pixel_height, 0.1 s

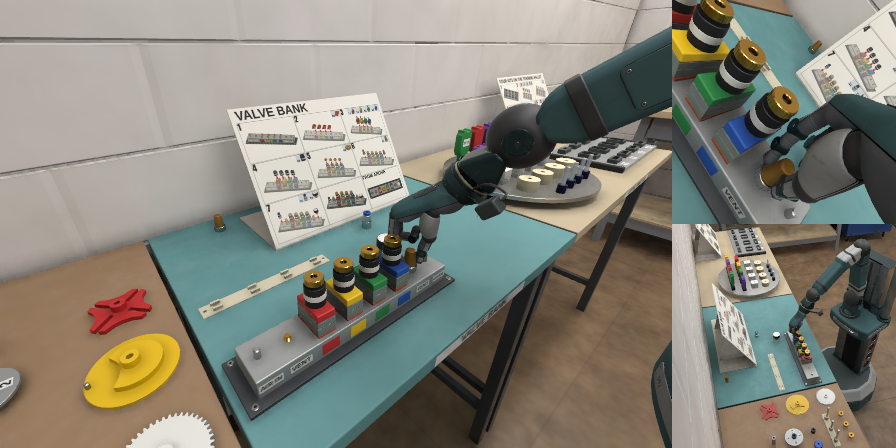R 118 298 433, 0 100 0, -85 0 53, 0, tips 4 37 125, 26 57 125, 6 45 69. Base. Camera 360, -1 47 88, 100 2 0

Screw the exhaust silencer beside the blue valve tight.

R409257060500500500501t509505498i496495498m500500499 B500500500
